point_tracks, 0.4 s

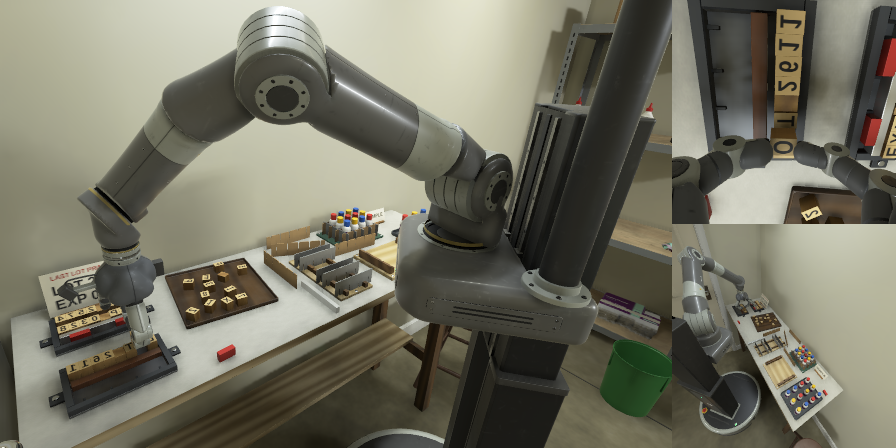R -402 218 739, -10 90 43, -63 -39 67, 18, tips 0 -22 158, 30 117 163, 0 19 160, -30 120 161. Base. Camera 571, 6 -92 -39
0: (126.3, 282.1, 0.688)
1: (137.4, 337.3, 0.727)
2: (132.3, 326.2, 0.752)
3: (0.000, -0.022, 0.158)
4: (0.030, 0.117, 0.163)
5: (0.000, 0.019, 0.160)
6: (-0.030, 0.120, 0.161)
base: (0.000, 0.000, 0.000)

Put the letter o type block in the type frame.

0: (138.7, 280.4, 0.703)
1: (139.9, 337.1, 0.732)
2: (135.2, 326.9, 0.756)
3: (0.000, -0.021, 0.157)
5: (0.000, 0.017, 0.159)
6: (-0.030, 0.121, 0.161)
